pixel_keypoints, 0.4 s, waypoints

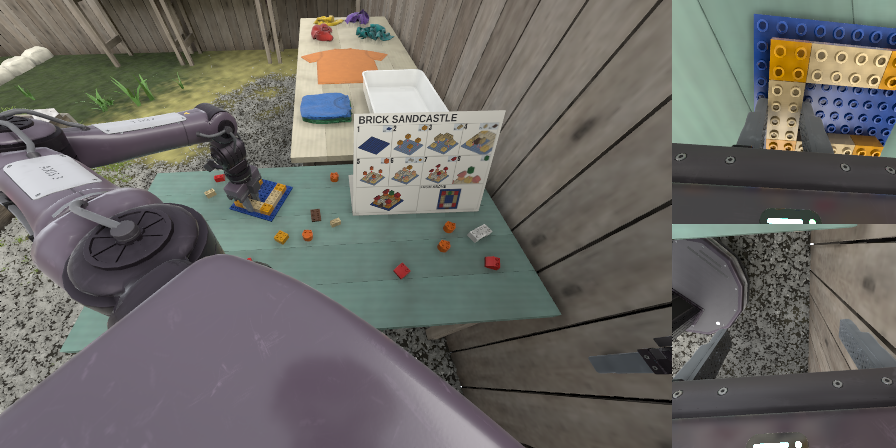R 439 194 321, 0 57 82, 100 -8 6, 110. L -273 -67 739, -1 56 83, 33 -78 53, 30. Base. Head 39 55. Camera 598, 0 -57 -82

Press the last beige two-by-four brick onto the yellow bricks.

R898688501 L404429501422458506412480496 B500500500 E499500
